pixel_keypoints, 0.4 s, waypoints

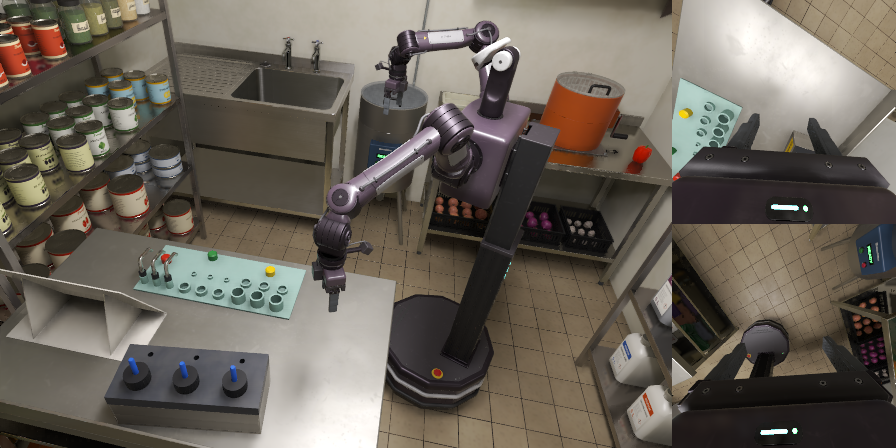R 233 -483 1812, -6 77 63, 53 -51 68, 110. L -17 182 1118, -5 77 63, 22 63 -75, 69. Base. Camera 1109, 6 -77 -63

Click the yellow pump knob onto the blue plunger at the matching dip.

R559281500 L495554500496625500489586500 B526500517
